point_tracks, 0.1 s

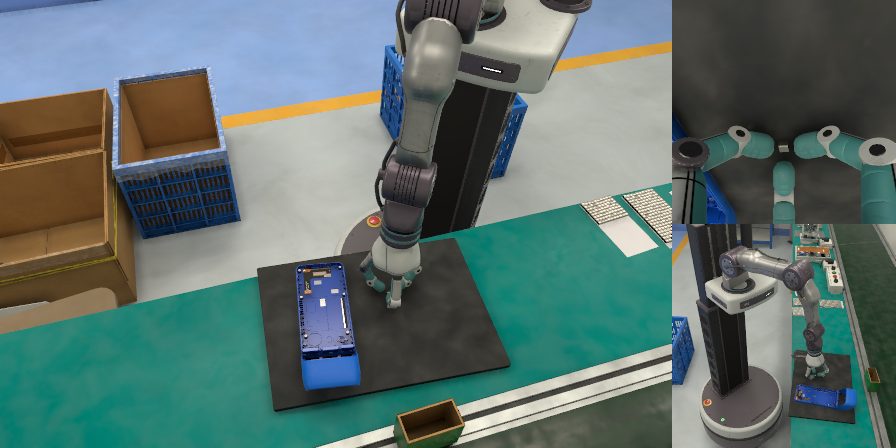R 87 114 859, -5 76 65, 88 34 -33, 17, tips 0 -15 111, 13 8 111, -13 8 111. Camera 1486, 0 -65 -76
0: (397.7, 238.6, 0.781)
1: (377.9, 288.2, 0.865)
2: (398.3, 296.9, 0.853)
3: (0.000, -0.015, 0.111)
4: (0.013, 0.008, 0.111)
5: (-0.013, 0.008, 0.111)

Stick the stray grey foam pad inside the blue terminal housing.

0: (396.9, 240.4, 0.786)
1: (377.3, 289.6, 0.870)
2: (397.8, 298.3, 0.857)
3: (0.000, -0.015, 0.112)
